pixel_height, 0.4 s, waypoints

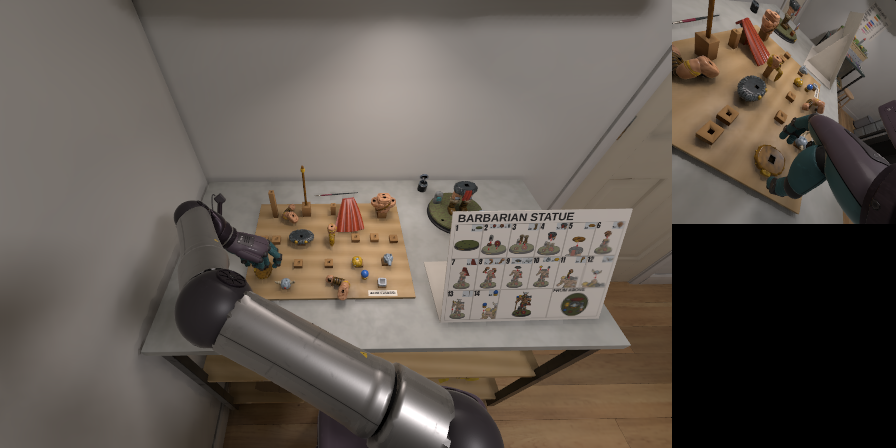R -210 705 480, 0 100 0, 100 0 3, 61, tips 15 9 124, 24 85 125, 6 85 125, -10 40 66, -21 39 59. Base. Camera 759, 0 75 66, 100 0 0

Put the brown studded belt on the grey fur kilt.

R262266029501500500499t500500500m500501500r500499499l500500499 B500500500
